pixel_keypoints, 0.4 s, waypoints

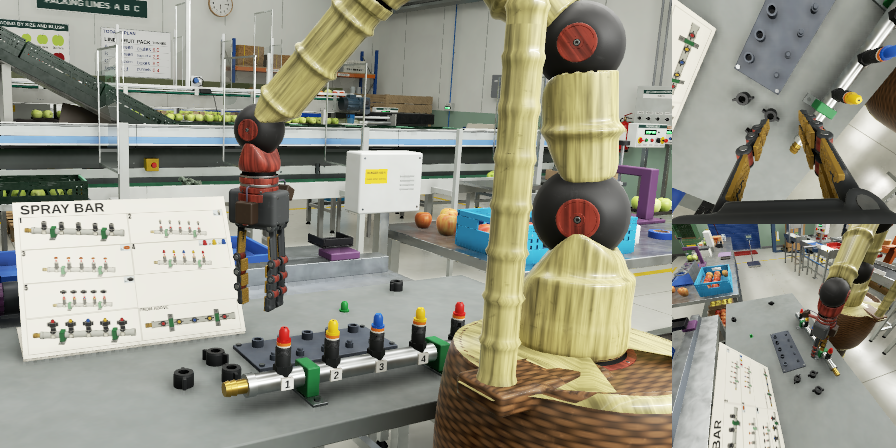R -132 119 1165, -3 98 19, 90 11 -43, 48. Base. Camera 1337, 4 -98 -18

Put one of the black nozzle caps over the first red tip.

R364531483344635466385635500 B500500500
